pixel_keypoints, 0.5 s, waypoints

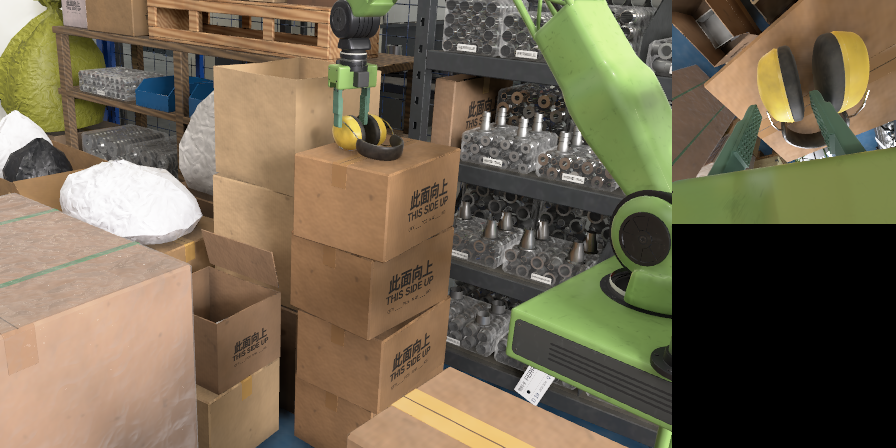R 35 -242 1697, -3 94 34, 82 -17 54, 64. Base. Camera 1258, 4 -94 -34

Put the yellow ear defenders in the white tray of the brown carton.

R516274500506350506521348494 B500500500
